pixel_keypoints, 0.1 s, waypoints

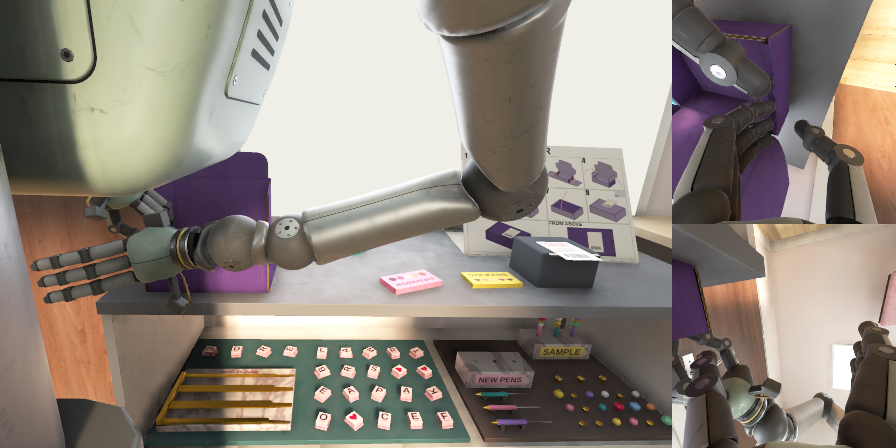R -359 52 552, -96 11 26, -22 27 -94, 126, tips 0 -88 139, 23 87 140, 0 86 141, -23 87 141. L -359 22 698, 25 76 60, -96 24 10, 24, tips 0 21 145, 23 -19 147, 0 -20 147, -23 -20 147. Base. Camera 1029, 4 -96 -28

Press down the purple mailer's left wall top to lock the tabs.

R343535506312527505238574515t500517506i500482506m500483506r500482506 L277444500302523502326514502t500505500i500492503m500496500r500496500 B500501500
